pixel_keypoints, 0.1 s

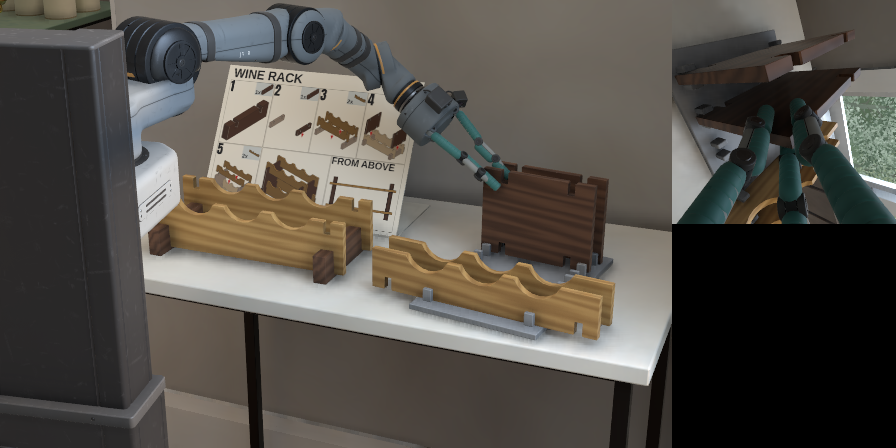R 279 -76 1941, 70 69 -18, 68 -72 -12, 20. Base. Camera 786, -1 -93 -36

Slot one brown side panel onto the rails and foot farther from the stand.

R610347497656423496664410498 B500500500
